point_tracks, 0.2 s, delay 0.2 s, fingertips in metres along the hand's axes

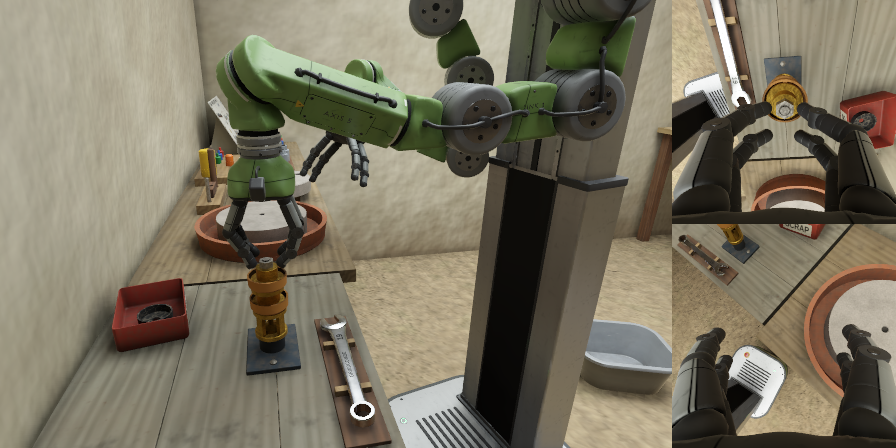R -7 -109 962, -29 94 -16, -78 -13 61, 126, tips 18 -74 147, 18 74 147, -18 74 147, -18 -74 147. L -103 44 633, 1 93 36, -100 3 -7, 27, tips 18 22 147, 18 -22 147, -18 -21 146, -18 21 146. Base. Camera 425, -1 -93 -36
0: (346.9, 127.1, 0.981)
1: (358.3, 177.1, 0.917)
2: (308.1, 173.1, 1.006)
3 thumb: (0.018, -0.074, 0.147)
4 index: (0.018, 0.074, 0.147)
5 middle: (-0.018, 0.074, 0.147)
6 ring: (-0.018, -0.074, 0.147)
10: (260.6, 174.3, 0.591)
11: (250.3, 253.2, 0.632)
12: (282.3, 252.0, 0.635)
13 thumb: (0.018, 0.022, 0.147)
14 index: (0.018, -0.022, 0.147)
15 middle: (-0.018, -0.021, 0.146)
16 ring: (-0.018, 0.021, 0.146)
base: (0.000, 0.000, 0.000)

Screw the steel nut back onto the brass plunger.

0: (346.9, 127.1, 0.982)
1: (358.4, 177.1, 0.917)
2: (308.2, 173.1, 1.006)
10: (250.1, 176.3, 0.583)
11: (245.6, 261.4, 0.607)
12: (267.7, 249.6, 0.644)
15 middle: (-0.018, -0.020, 0.147)
16 ring: (-0.018, 0.021, 0.147)
